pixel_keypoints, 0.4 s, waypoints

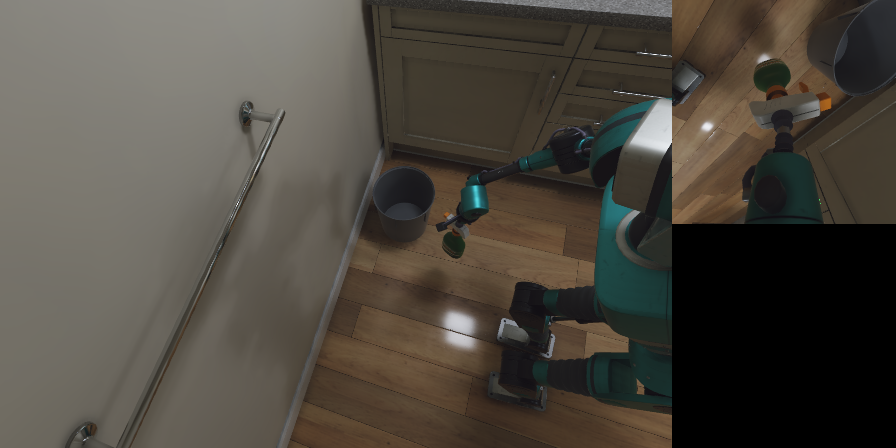R 391 -1 1339, 4 31 95, -67 -70 25, 0. Camera 1710, -16 -42 -89

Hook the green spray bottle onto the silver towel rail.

R633475486625498488621492488
